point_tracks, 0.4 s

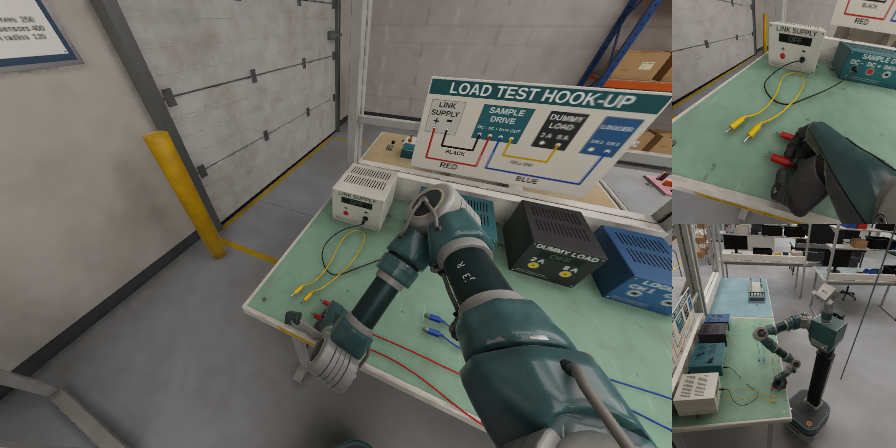R -44 267 614, -41 48 77, 50 -58 64, 7, tips 18 31 106, 18 64 107, 7 44 74, -10 40 66, -21 39 60. Base. Head -16 42. Camera 606, 0 -74 -67
0: (337.4, 312.8, 0.521)
1: (316.2, 324.9, 0.605)
2: (321.7, 316.3, 0.622)
3: (0.018, 0.031, 0.106)
4: (0.018, 0.064, 0.107)
5: (0.007, 0.044, 0.074)
6: (-0.010, 0.040, 0.066)
7: (-0.021, 0.039, 0.060)
base: (0.000, 0.000, 0.000)
head: (-0.277, 0.734)

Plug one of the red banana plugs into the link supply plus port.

0: (337.2, 314.1, 0.524)
1: (316.8, 325.1, 0.609)
2: (320.9, 318.6, 0.623)
3: (0.017, 0.035, 0.107)
4: (0.018, 0.058, 0.108)
